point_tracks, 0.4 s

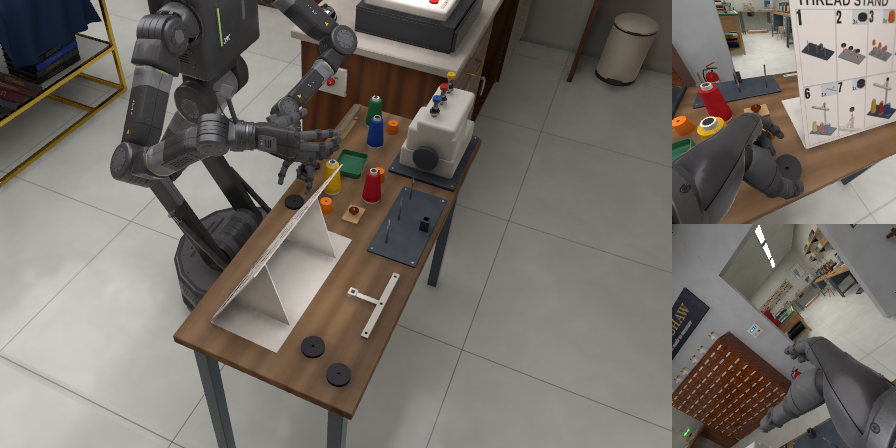R -37 -213 1265, 79 -37 49, 61 53 -59, 96, tips 15 -12 123, 21 106 124, 4 106 125, -13 107 122, -28 104 102. L -122 -113 1750, -30 93 21, -89 -35 30, 49, tips 15 -3 125, 15 -90 125, 6 -44 74, -10 -40 66, -22 -39 60. Base. Camera 1240, 3 -70 -71
0: (270.1, 139.7, 1.206)
1: (301.9, 111.4, 1.299)
2: (334.4, 135.0, 1.231)
3: (0.015, -0.012, 0.123)
4: (0.021, 0.106, 0.124)
5: (0.004, 0.106, 0.125)
6: (-0.013, 0.107, 0.122)
7: (-0.028, 0.104, 0.102)
10: (305.2, 145.3, 1.726)
11: (283.3, 180.6, 1.761)
12: (303.7, 188.4, 1.740)
13: (0.015, -0.003, 0.125)
14: (0.015, -0.090, 0.125)
15: (0.006, -0.044, 0.074)
16: (-0.010, -0.040, 0.066)
17: (-0.022, -0.039, 0.060)
base: (0.000, 0.000, 0.000)

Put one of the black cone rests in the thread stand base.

0: (270.1, 139.7, 1.206)
1: (302.0, 111.4, 1.299)
2: (334.5, 135.0, 1.231)
10: (305.5, 148.5, 1.733)
11: (283.7, 183.6, 1.768)
12: (303.9, 191.3, 1.747)
13: (0.015, -0.003, 0.124)
15: (0.006, -0.044, 0.075)
16: (-0.009, -0.040, 0.066)
17: (-0.021, -0.040, 0.060)
